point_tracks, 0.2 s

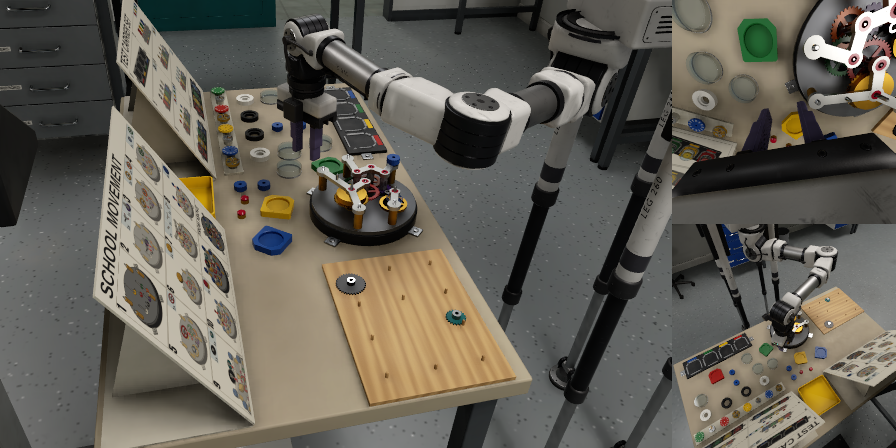R -58 -145 1181, -4 79 61, 73 43 -52, 37. Base. Camera 702, 4 -79 -61
0: (305.6, 90.7, 1.108)
1: (295.0, 142.7, 1.196)
2: (315.7, 153.6, 1.166)
base: (0.000, 0.000, 0.000)

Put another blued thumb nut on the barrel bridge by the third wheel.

0: (284.6, 102.8, 1.123)
1: (271.9, 156.1, 1.202)
2: (299.1, 161.3, 1.190)
